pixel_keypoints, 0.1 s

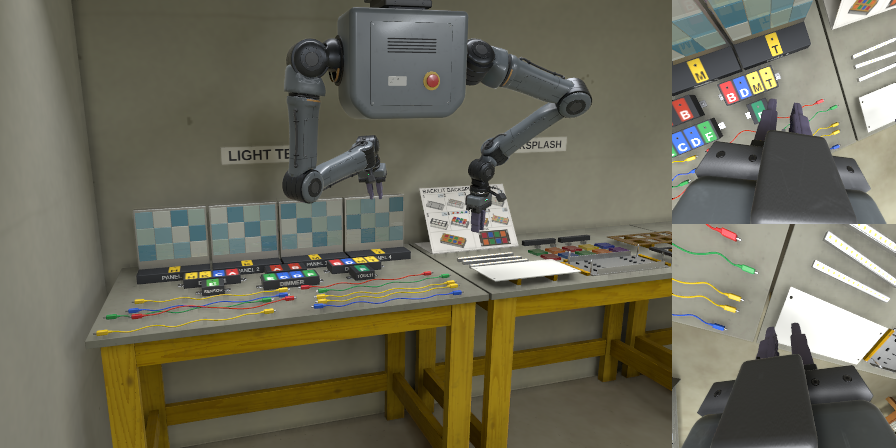R 502 12 1778, 3 94 35, 67 -28 69, 22. L 146 -107 1826, 19 75 63, 96 -1 -28, 22. Base. Camera 595, -2 -98 -21

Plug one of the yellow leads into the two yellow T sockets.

R637466502637516503640509505 L535435500542480495531477496 B500500500
